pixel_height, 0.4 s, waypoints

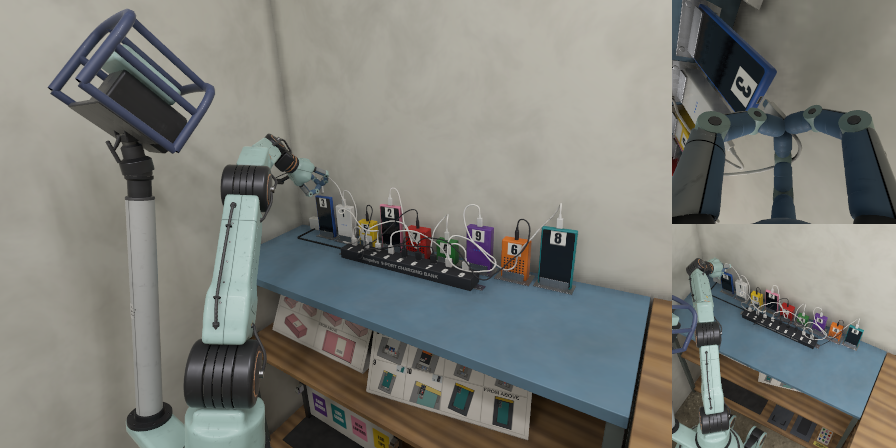R -88 336 1314, 52 64 56, 41 -77 50, 2, tips 0 -7 131, 9 4 132, -9 4 132. Base. Camera 527, -4 34 94, 99 11 0

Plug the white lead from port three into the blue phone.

R321186185497500498498t500501500i496499497m505498497 B500500500
